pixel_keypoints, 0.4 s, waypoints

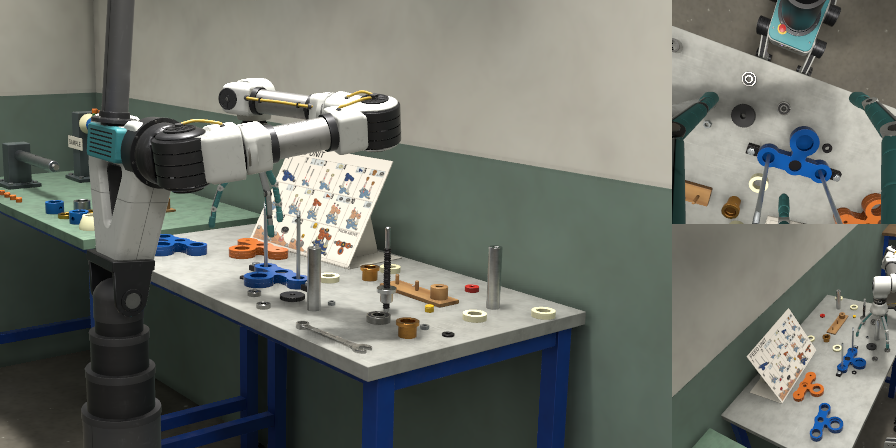R -185 1 2309, -2 98 20, -45 -19 87, 175, tips 0 -96 200, 83 48 200, -83 48 200. Base. Camera 644, 1 -98 -21

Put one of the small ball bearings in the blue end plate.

R418425501434516502402492499t500507500i494497500m506497500 B500500500
